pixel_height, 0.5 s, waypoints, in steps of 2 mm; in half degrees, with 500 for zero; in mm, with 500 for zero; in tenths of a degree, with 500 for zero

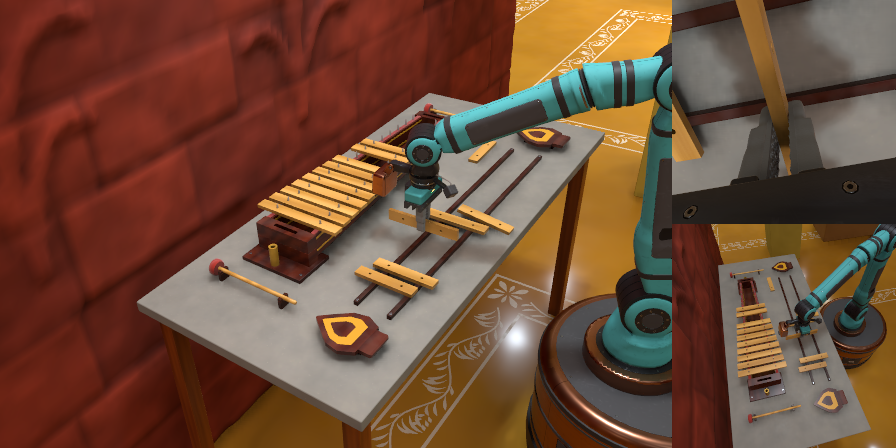R 166 977 1419, 0 100 0, -56 0 -83, 10. Base. Camera 1800, -3 56 83, 100 5 0

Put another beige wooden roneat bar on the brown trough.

R406177454500501500491 B500500500
